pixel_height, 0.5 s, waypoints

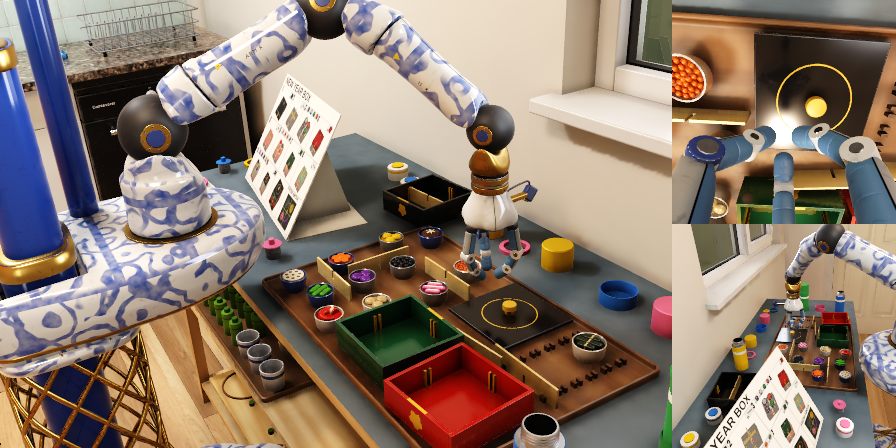R 210 631 1096, 0 100 1, 3 1 -100, 17, tips 0 -17 146, 14 8 146, -15 8 147. Base. Camera 725, -4 43 90, 100 8 0

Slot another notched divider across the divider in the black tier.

R515306095499565500501t500500501i500501501m500500500
